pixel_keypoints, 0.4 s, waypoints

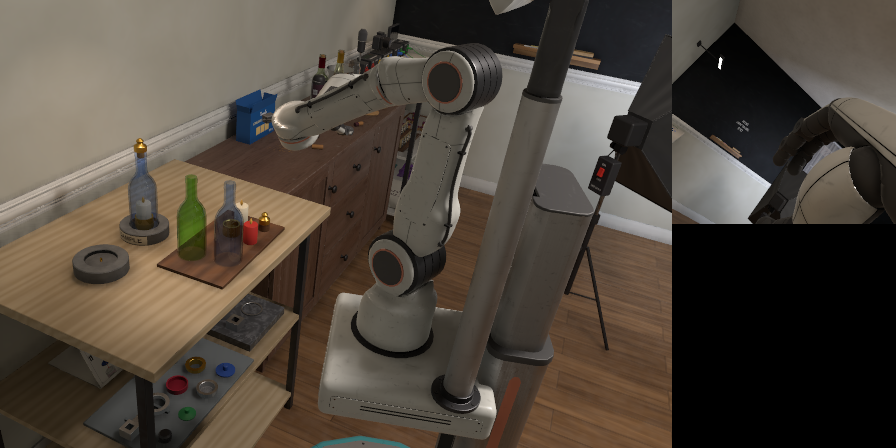R 46 -277 1476, 39 23 89, 36 -93 8, 63, tips 21 24 177, 34 108 178, 9 109 178, -14 57 94, -30 55 85. Base. Camera 864, 11 -86 -49

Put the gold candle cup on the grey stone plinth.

R478301503493367489495323510t500500500i500500500m501500500r501500500l501500500
